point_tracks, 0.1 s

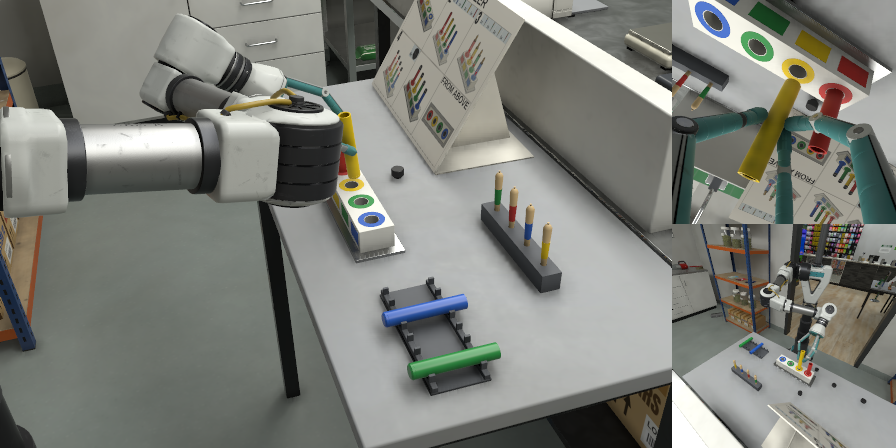R 14 -132 1191, 76 41 51, -26 -53 81, 13, tips 0 -26 201, 5 4 199, -6 4 200. Base. Camera 679, -6 -83 -56
0: (284.6, 105.0, 1.131)
1: (346.3, 145.9, 1.178)
2: (340.8, 136.8, 1.205)
3: (0.000, -0.026, 0.201)
4: (0.005, 0.004, 0.199)
5: (-0.006, 0.004, 0.200)
base: (0.000, 0.000, 0.000)

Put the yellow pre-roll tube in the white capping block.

0: (290.1, 102.5, 1.133)
1: (345.6, 148.0, 1.187)
2: (342.3, 142.8, 1.203)
3: (0.000, -0.022, 0.200)
4: (0.004, 0.002, 0.199)
5: (-0.005, 0.001, 0.199)
